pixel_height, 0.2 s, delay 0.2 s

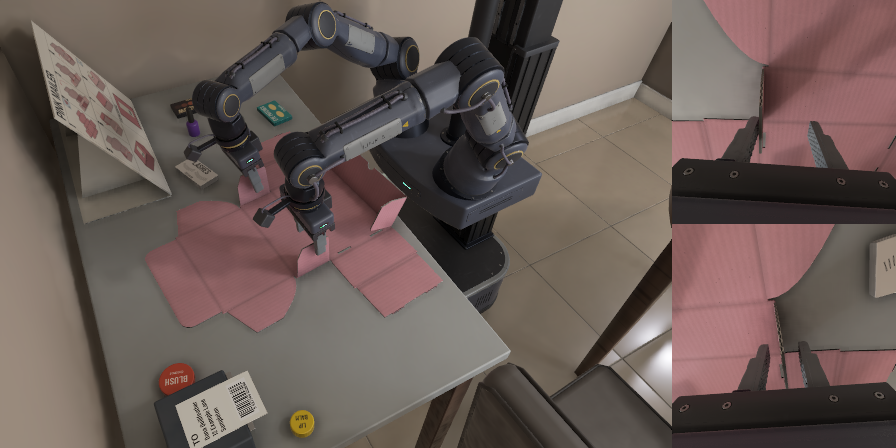R -177 752 813, 18 98 8, -57 4 82, 32. L -43 734 636, 4 99 14, -57 -9 82, 55. Base. Camera 800, 1 74 67, 100 -1 0

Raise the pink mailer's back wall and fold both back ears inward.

R251180044506500498468 L319229084496500495500 B500500500
